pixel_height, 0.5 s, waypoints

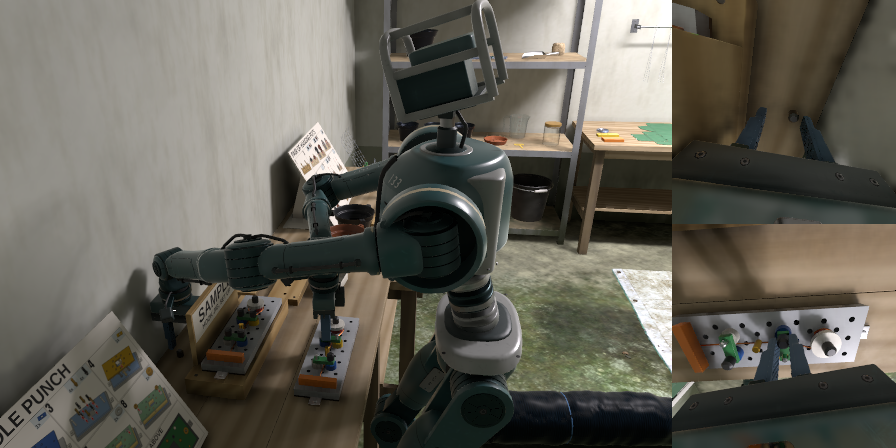R -40 727 1038, 1 100 0, 2 0 100, 15. L -368 744 1026, 0 100 -1, -98 0 18, 48. Base. Camera 781, -1 40 92, 100 2 0

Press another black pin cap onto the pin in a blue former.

R325331054500500500517 L183343037500500500507 B500500500
